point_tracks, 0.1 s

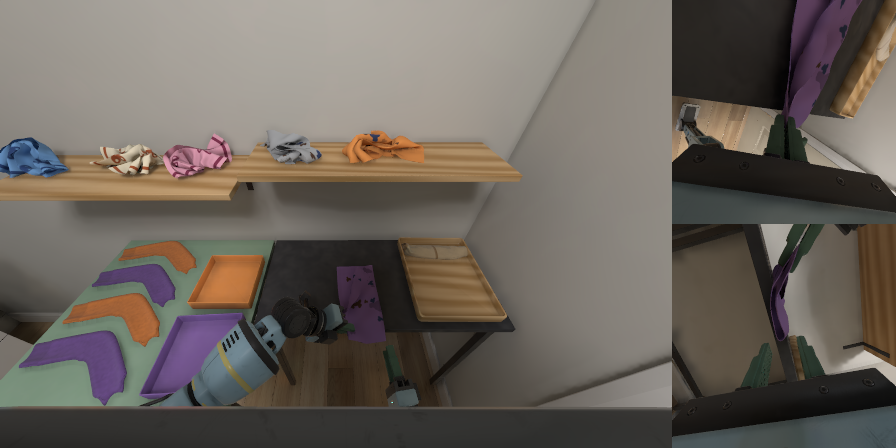R 146 359 626, -14 -70 70, 2 -71 -71, 36. L 37 298 639, 68 41 61, 69 -63 -35, 3. Base. Head 0 42. Camera 679, 0 -74 -67
0: (402.0, 406.2, 0.542)
1: (385.4, 354.5, 0.646)
2: (389.1, 348.4, 0.606)
10: (317.5, 321.4, 0.566)
11: (350.9, 325.7, 0.635)
12: (345.2, 329.4, 0.643)
base: (0.000, 0.000, 0.000)
head: (0.001, 0.733)

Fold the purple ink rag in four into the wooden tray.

0: (400.3, 404.6, 0.544)
1: (384.0, 353.3, 0.648)
2: (387.6, 347.2, 0.609)
10: (317.5, 321.4, 0.566)
11: (351.0, 325.6, 0.635)
12: (345.0, 329.5, 0.643)
